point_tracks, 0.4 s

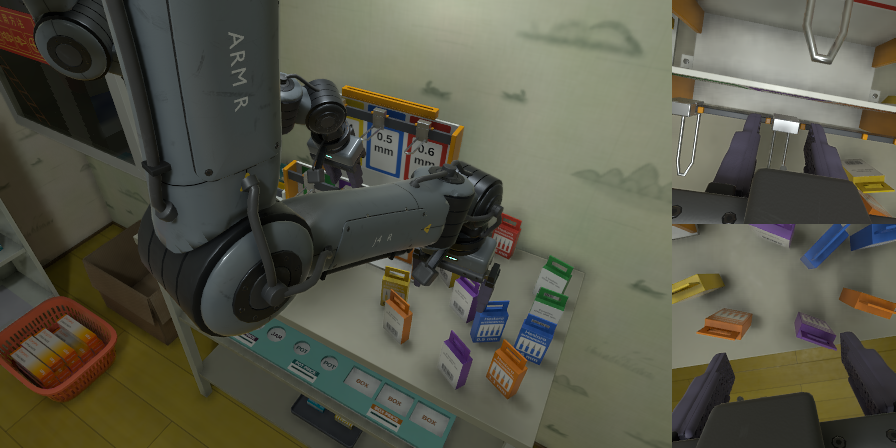R 184 104 740, 8 68 73, 85 33 -40, 94. L 21 -91 937, 21 49 84, 85 34 -41, 40. Base. Camera 753, -1 -76 -65
0: (458.4, 239.0, 0.652)
1: (416.8, 274.3, 0.763)
2: (484.6, 301.8, 0.717)
10: (332.6, 140.3, 0.836)
11: (358.2, 182.8, 0.925)
12: (333.0, 174.0, 0.950)
base: (0.000, 0.000, 0.000)

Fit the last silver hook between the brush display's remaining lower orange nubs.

0: (458.4, 239.2, 0.652)
1: (416.9, 274.5, 0.763)
2: (484.7, 302.0, 0.717)
10: (297.9, 125.5, 0.857)
11: (326.3, 168.9, 0.945)
12: (302.5, 160.9, 0.970)
